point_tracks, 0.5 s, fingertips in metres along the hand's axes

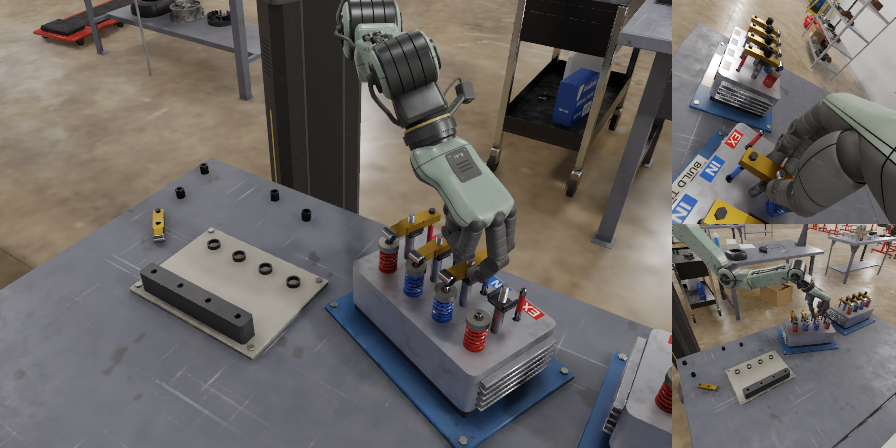R 177 45 784, 4 81 58, 56 47 -68, 15, tips 20 39 149, 31 73 150, 8 73 150, -13 51 67. Base. Camera 703, -1 -79 -61
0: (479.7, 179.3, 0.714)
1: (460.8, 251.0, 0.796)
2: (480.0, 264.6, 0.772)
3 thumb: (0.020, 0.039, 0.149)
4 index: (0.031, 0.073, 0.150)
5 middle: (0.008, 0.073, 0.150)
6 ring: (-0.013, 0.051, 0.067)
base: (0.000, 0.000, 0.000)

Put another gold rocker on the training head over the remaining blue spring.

0: (479.2, 182.2, 0.717)
1: (464.4, 256.3, 0.794)
2: (475.4, 264.1, 0.780)
3 thumb: (0.021, 0.051, 0.146)
4 index: (0.030, 0.067, 0.148)
5 middle: (0.007, 0.066, 0.148)
6 ring: (-0.013, 0.052, 0.067)
